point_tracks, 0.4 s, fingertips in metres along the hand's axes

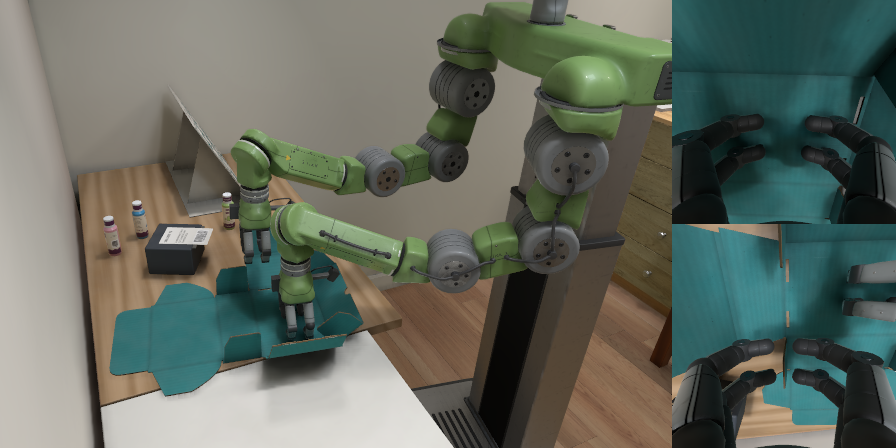R -183 74 1228, -7 87 49, 25 49 -83, 17, tips 19 -17 131, 18 17 131, -18 16 130, -18 -17 131. L -86 216 1165, -4 86 52, 25 51 -82, 40, tips 18 28 131, 18 -28 131, -18 -28 130, -18 27 130. Base. Camera 773, 2 -87 -50
0: (253.6, 208.7, 1.169)
1: (252.5, 251.4, 1.243)
2: (254.7, 260.4, 1.212)
3 thumb: (0.019, -0.017, 0.131)
4 index: (0.018, 0.017, 0.131)
5 middle: (-0.018, 0.016, 0.130)
6 ring: (-0.018, -0.017, 0.131)
10: (294.6, 279.4, 1.104)
11: (297.3, 334.1, 1.141)
12: (292.0, 315.6, 1.190)
13 thumb: (0.018, 0.028, 0.131)
14 index: (0.018, -0.028, 0.131)
15 middle: (-0.018, -0.028, 0.130)
16 ring: (-0.018, 0.027, 0.130)
base: (0.000, 0.000, 0.000)

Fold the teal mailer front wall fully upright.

0: (216.5, 216.6, 1.159)
1: (215.9, 259.4, 1.232)
2: (217.1, 268.7, 1.201)
4 index: (0.018, 0.016, 0.130)
5 middle: (-0.018, 0.017, 0.130)
6 ring: (-0.018, -0.016, 0.130)
10: (295.2, 287.2, 1.110)
11: (298.2, 341.2, 1.148)
12: (292.7, 321.5, 1.199)
13 thumb: (0.018, 0.029, 0.136)
14 index: (0.018, -0.028, 0.132)
15 middle: (-0.018, -0.027, 0.131)
16 ring: (-0.018, 0.035, 0.134)
